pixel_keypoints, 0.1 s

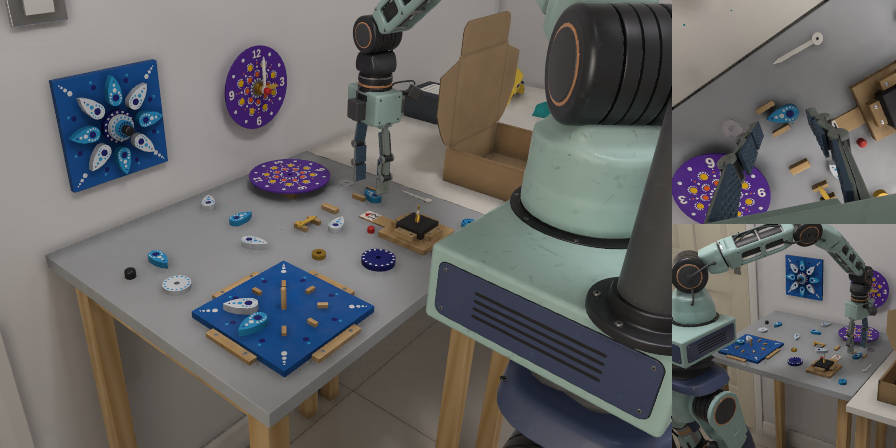R 69 -93 1246, -2 88 48, 54 41 -73, 65. Camera 562, 2 -88 -48

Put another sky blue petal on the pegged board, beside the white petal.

R536351505522425505545447505
